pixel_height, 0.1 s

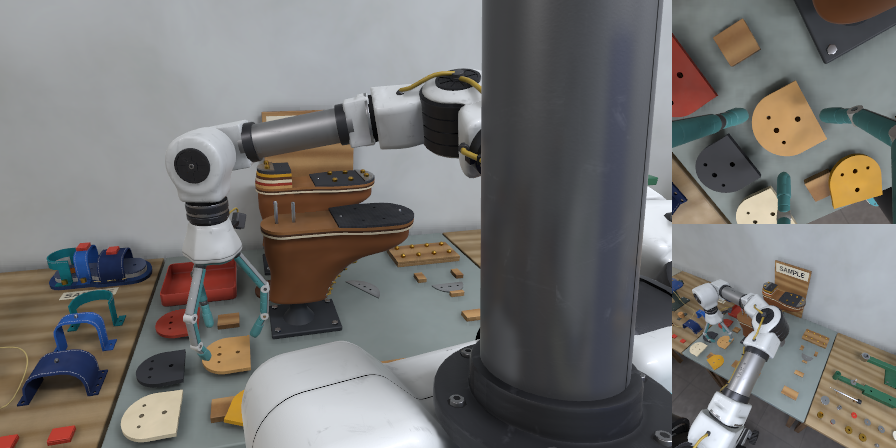R -184 432 577, 0 100 0, 68 0 -74, 83, tips 0 -48 199, 41 24 199, -42 24 199. Base. Camera 485, 0 38 93, 100 0 0

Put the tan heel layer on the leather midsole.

R222337046501500500501t500500500i500500500m500500500 B500500500
